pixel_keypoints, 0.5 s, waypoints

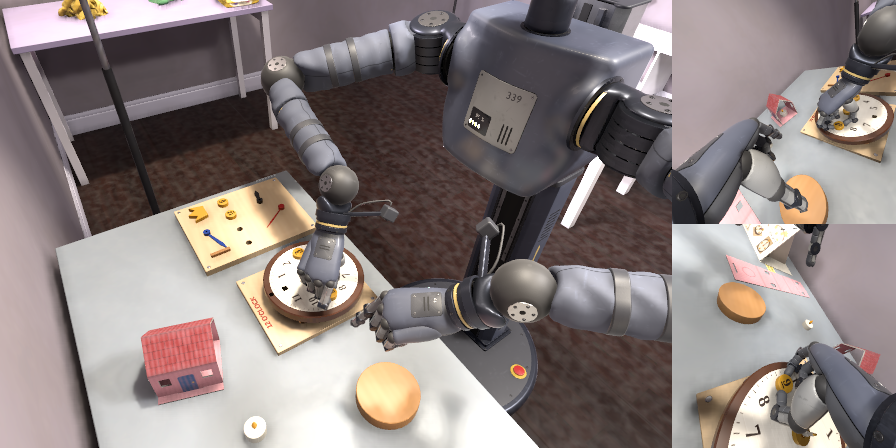R -13 143 865, -1 74 68, -29 64 -71, 12, tips 17 28 107, 18 65 108, 7 45 63, -10 43 56, -22 41 51. L 85 156 674, -16 55 82, 98 15 9, 65, tips 15 7 124, 15 -102 125, 6 -44 74, -10 -40 66, -22 -39 59. Base. Camera 726, 1 -74 -68

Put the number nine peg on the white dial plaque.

R492551514494607508491619518t501515494i503483492m500499501r500500500l500500500 L577603500582657500525645500t500500500i500500500m500500500r500500500l500500500 B500500500
